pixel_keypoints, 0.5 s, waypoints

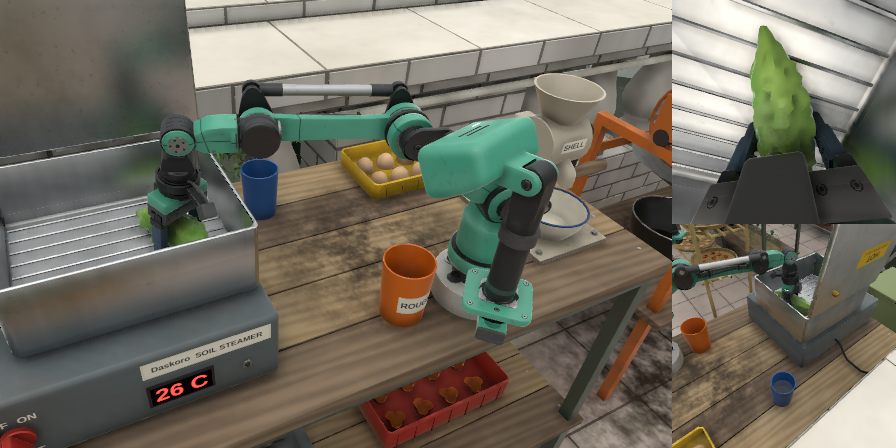R -230 19 817, -19 72 67, 57 -48 67, 54. Camera 671, 6 -79 -60

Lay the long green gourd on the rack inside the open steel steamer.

R342421499318541492365495506
